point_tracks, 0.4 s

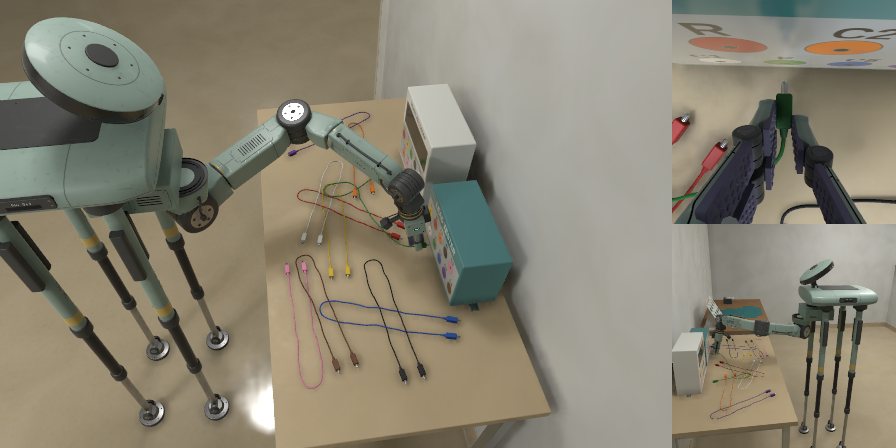R 231 53 1404, 24 59 77, 16 76 -63, 12. Base. Camera 1175, 0 -64 -77
0: (411.1, 216.3, 1.312)
1: (414.6, 237.4, 1.414)
2: (417.5, 246.1, 1.394)
base: (0.000, 0.000, 0.000)

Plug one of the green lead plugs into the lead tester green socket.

0: (414.5, 215.9, 1.313)
1: (418.3, 238.5, 1.412)
2: (420.2, 244.1, 1.399)
